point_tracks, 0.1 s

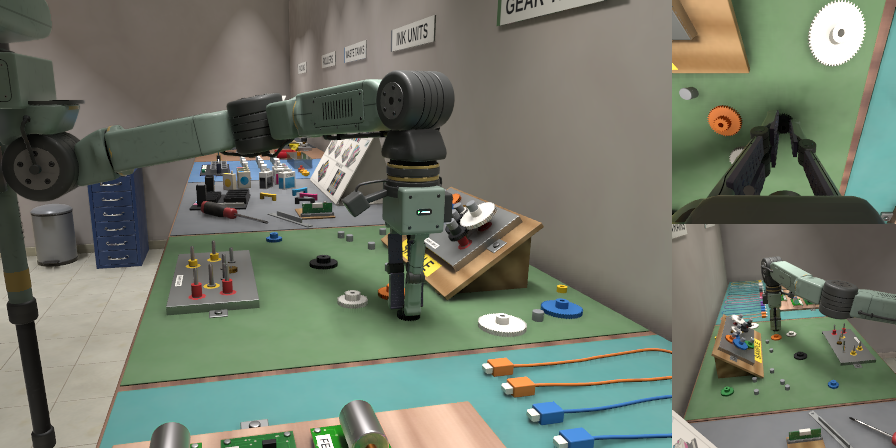R 93 94 697, 0 97 23, 20 22 -95, 13. Base. Camera 1102, 0 -97 -23
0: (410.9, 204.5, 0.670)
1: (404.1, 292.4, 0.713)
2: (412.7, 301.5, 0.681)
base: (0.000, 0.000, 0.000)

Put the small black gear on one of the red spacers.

0: (406.0, 202.7, 0.670)
1: (401.0, 292.3, 0.707)
2: (406.1, 297.8, 0.688)
